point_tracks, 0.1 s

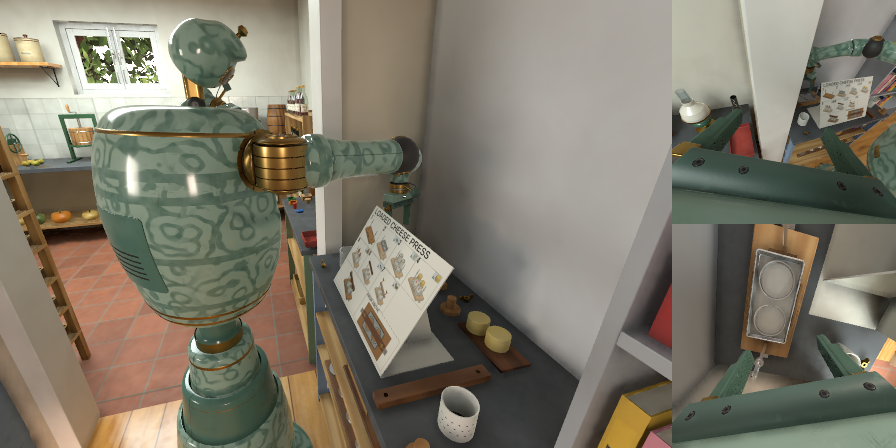R 221 2 1115, 3 95 32, -75 24 -61, 88. L -325 -379 1188, 89 45 6, -17 46 -87, 110. Base. Camera 593, -1 -93 -38
0: (397.8, 190.8, 1.076)
1: (405.8, 220.1, 1.148)
2: (386.9, 227.2, 1.082)
10: (221.3, 108.9, 1.180)
11: (242.7, 127.1, 1.131)
12: (256.7, 120.7, 1.244)
base: (0.000, 0.000, 0.000)

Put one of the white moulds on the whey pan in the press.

0: (388.8, 187.2, 1.089)
1: (395.5, 215.9, 1.167)
2: (379.6, 223.6, 1.091)
10: (221.2, 109.0, 1.180)
11: (242.7, 127.1, 1.131)
12: (256.6, 120.7, 1.244)
